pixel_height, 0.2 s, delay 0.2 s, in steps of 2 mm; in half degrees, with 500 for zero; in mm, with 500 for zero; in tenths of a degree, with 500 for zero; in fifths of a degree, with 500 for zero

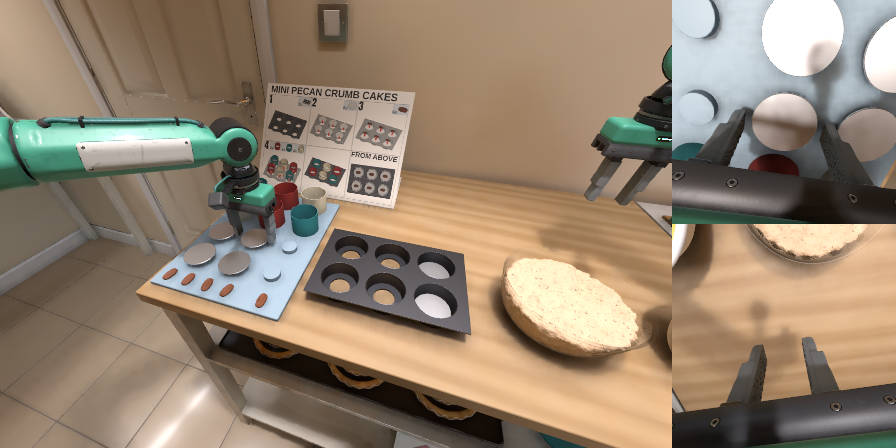R 472 242 390, 0 100 0, -95 0 30, 36. L -183 380 452, -1 100 0, -95 0 31, 74. Base. Head -1 38. Camera 1255, 0 62 79, 100 0 0

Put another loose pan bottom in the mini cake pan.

R608194507 L254234435500500500500 B500500500
